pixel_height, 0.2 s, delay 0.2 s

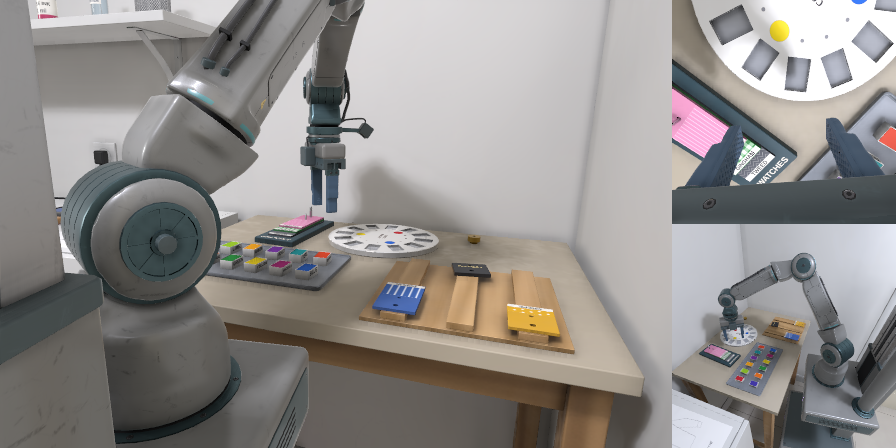R -22 170 894, 0 100 0, 38 0 -93, 72. Base. Camera 255, 0 23 97, 100 -1 0

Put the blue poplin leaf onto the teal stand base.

R338213083500572500500 B500500500
